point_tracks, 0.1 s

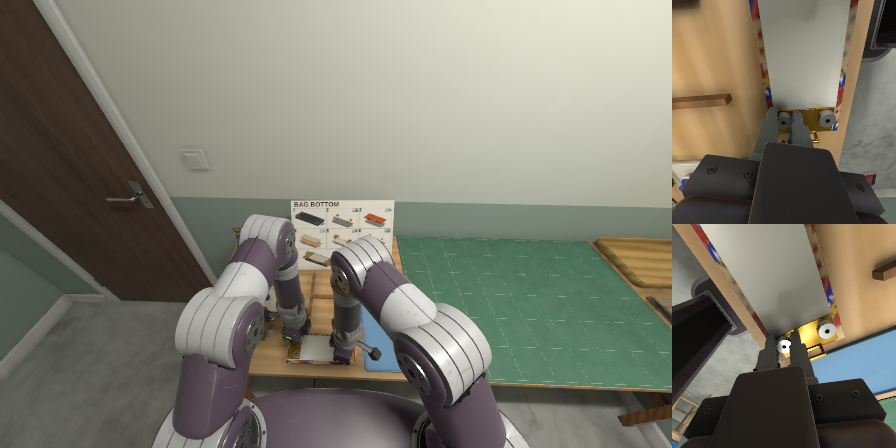R 29 417 776, 0 73 68, 30 -65 70, 18. L -124 376 817, 0 73 69, -30 66 -69, 18. Base. Camera 880, 0 -72 -69
0: (345.1, 339.2, 0.694)
1: (342.4, 360.8, 0.763)
2: (345.7, 348.5, 0.789)
10: (293.8, 319.2, 0.735)
11: (295.6, 341.2, 0.804)
12: (300.1, 330.2, 0.831)
base: (0.000, 0.000, 0.000)

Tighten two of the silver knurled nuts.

0: (345.0, 339.4, 0.693)
1: (342.7, 359.7, 0.765)
2: (345.3, 350.0, 0.786)
10: (293.8, 319.1, 0.735)
11: (296.1, 339.9, 0.807)
12: (299.6, 331.3, 0.828)
